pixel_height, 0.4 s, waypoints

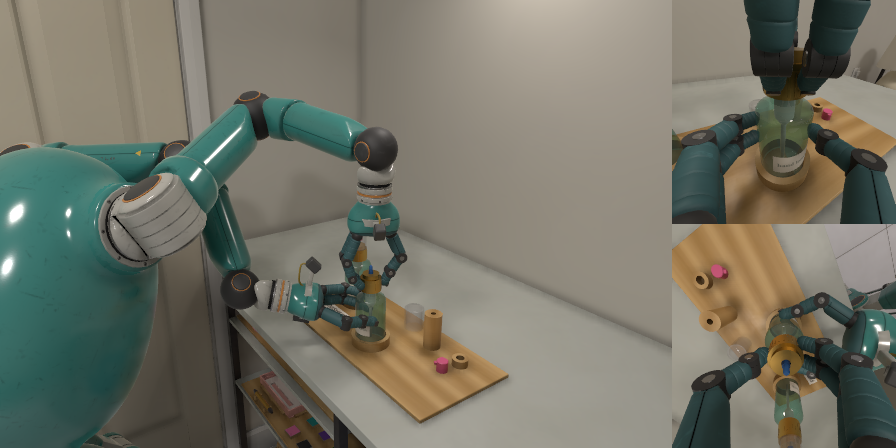R 59 394 813, -2 100 0, -99 -2 -11, 29, tips 0 -23 145, 12 22 146, -12 24 146. L 51 461 814, 97 23 4, 4 1 -100, 50, tips 0 33 145, 12 -33 146, -12 -34 146. Camera 533, 0 33 94, 100 1 0

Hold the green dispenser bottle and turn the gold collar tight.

R370279137500601500485t500521492i500485496m500482494 L367310072500500500485t500478493i500518496m500519496
